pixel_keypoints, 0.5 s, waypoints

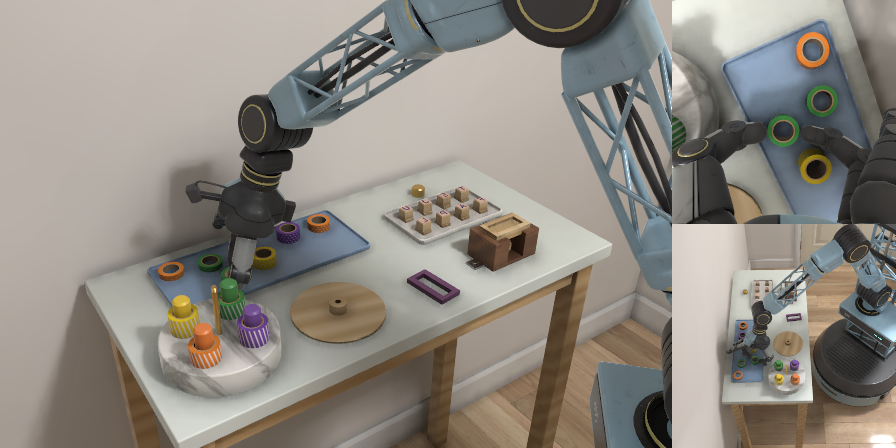R -168 80 1140, -30 82 49, -11 -54 83, 41, tips 0 -33 158, 30 124 157, 0 31 160, -30 125 157. Camera 676, -1 -86 -52

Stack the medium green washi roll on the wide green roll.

R414481500396586504397559496t500506500i500500501m500494500r500499500
